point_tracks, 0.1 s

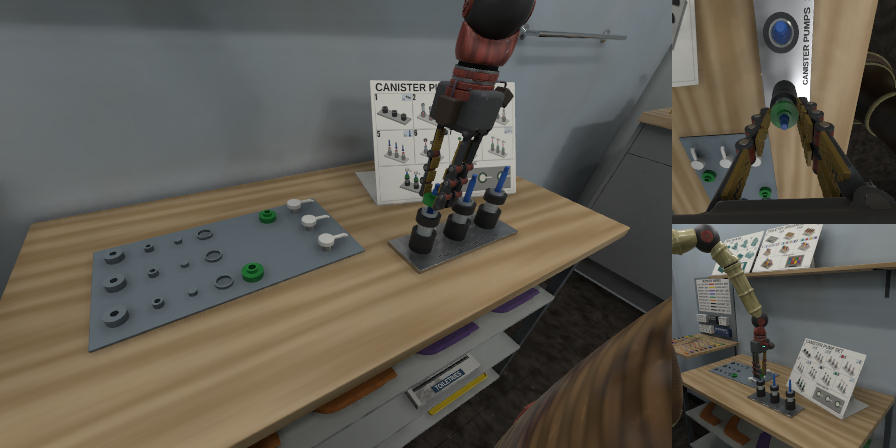R 183 -59 552, -11 83 55, 49 53 -70, 36. Base. Camera 397, 6 -82 -57
0: (457.2, 124.6, 0.487)
1: (424.7, 184.2, 0.572)
2: (446.6, 197.9, 0.533)
base: (0.000, 0.000, 0.000)

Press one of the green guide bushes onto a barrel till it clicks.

0: (456.9, 131.5, 0.495)
1: (425.7, 190.5, 0.576)
2: (443.4, 202.0, 0.544)
